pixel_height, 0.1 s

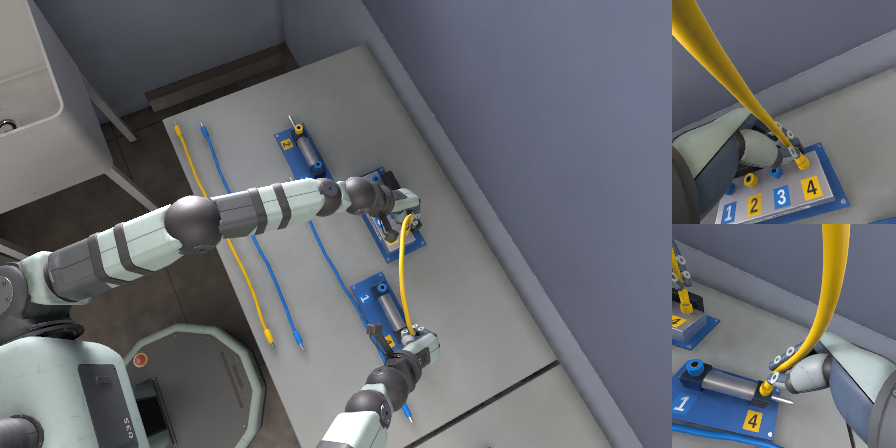R 197 898 65, -7 91 41, 98 -1 19, 3, tips 13 30 105, 21 43 106, 6 47 107, -8 34 56. L 203 901 298, 27 91 -31, -77 1 -64, 1, tips 13 -32 105, 21 -43 106, 6 -48 106, -8 -34 54. Base. Camera 1009, 4 95 31, 100 -5 0

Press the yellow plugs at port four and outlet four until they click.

R411331109500500500497t501511496i498494497m499491496r500500499 L408223107500500500499t500492497i498505498m499506497r500500499 B500500500
